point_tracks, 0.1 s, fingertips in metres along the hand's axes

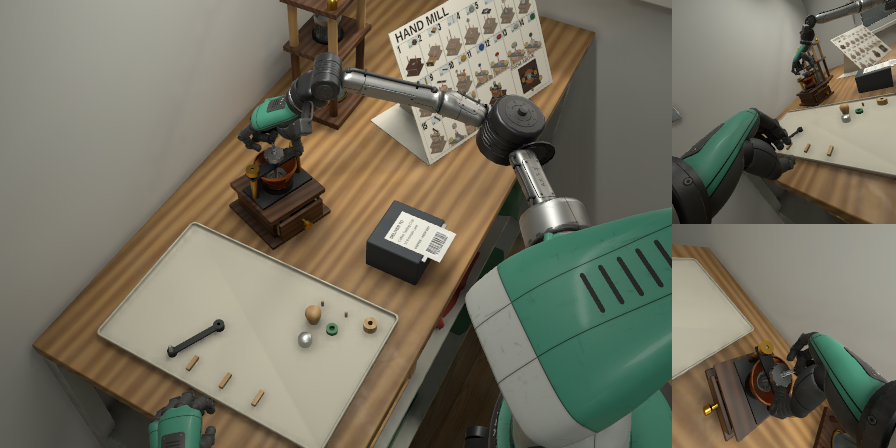R -120 -134 1376, 1 61 79, -98 -15 12, 27, tips 16 18 107, 16 76 107, 7 44 74, -9 40 66, -22 39 60. L -194 298 1092, 14 10 99, 21 97 -13, 16, tips 15 -32 124, 21 -62 125, 4 -62 125, -13 -63 122, -28 -65 109. Base. Camera 2004, -1 -63 -78
0: (267.1, 106.1, 1.281)
1: (284.1, 154.5, 1.373)
2: (260.3, 151.0, 1.379)
3 thumb: (0.016, 0.018, 0.107)
4 index: (0.016, 0.076, 0.107)
5 middle: (0.007, 0.044, 0.074)
6 ring: (-0.009, 0.040, 0.066)
7 little: (-0.022, 0.039, 0.060)
10: (178.9, 434.9, 0.974)
11: (208.9, 432.1, 1.089)
12: (204.5, 408.4, 1.094)
13 thumb: (0.015, -0.032, 0.124)
14 index: (0.021, -0.062, 0.125)
15 middle: (0.004, -0.062, 0.125)
16 ring: (-0.013, -0.063, 0.122)
17 little: (-0.028, -0.065, 0.109)
base: (0.000, 0.000, 0.000)

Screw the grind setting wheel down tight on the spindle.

0: (266.9, 106.2, 1.283)
1: (283.5, 150.7, 1.381)
2: (259.4, 155.9, 1.373)
3 thumb: (0.016, 0.018, 0.106)
4 index: (0.016, 0.076, 0.108)
7 little: (-0.021, 0.039, 0.060)
10: (178.7, 434.8, 0.974)
11: (208.7, 432.1, 1.090)
12: (204.3, 408.4, 1.094)
13 thumb: (0.015, -0.031, 0.124)
15 middle: (0.004, -0.063, 0.125)
17 little: (-0.028, -0.064, 0.109)
